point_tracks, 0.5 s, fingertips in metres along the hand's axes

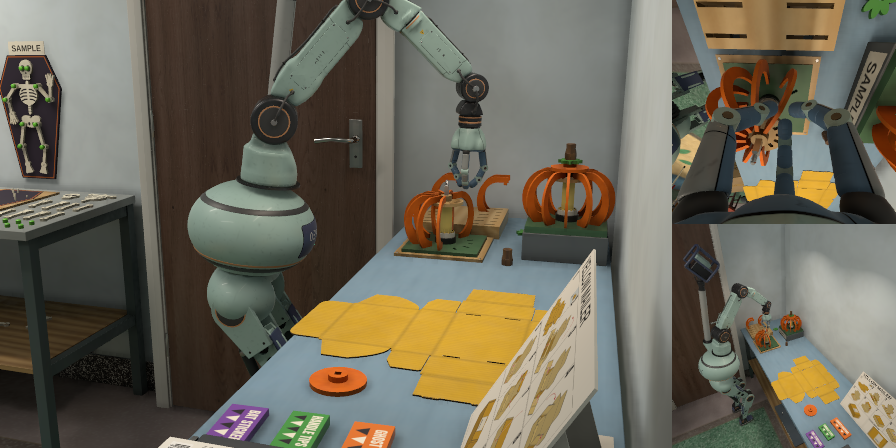R 346 -109 1973, -1 96 27, 67 21 -71, 15, tips 0 -17 146, 12 8 145, -12 9 145. Base. Camera 1307, -1 -97 -24
0: (468.0, 137.1, 1.941)
1: (460.1, 181.0, 1.986)
2: (470.6, 183.2, 1.961)
3 thumb: (0.000, -0.017, 0.146)
4 index: (0.012, 0.008, 0.145)
5 middle: (-0.012, 0.009, 0.145)
base: (0.000, 0.000, 0.000)

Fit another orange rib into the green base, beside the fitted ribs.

0: (459.3, 126.5, 2.031)
1: (449.8, 169.7, 2.062)
2: (464.5, 170.1, 2.058)
3 thumb: (0.000, -0.018, 0.146)
4 index: (0.016, 0.009, 0.146)
5 middle: (-0.015, 0.009, 0.147)
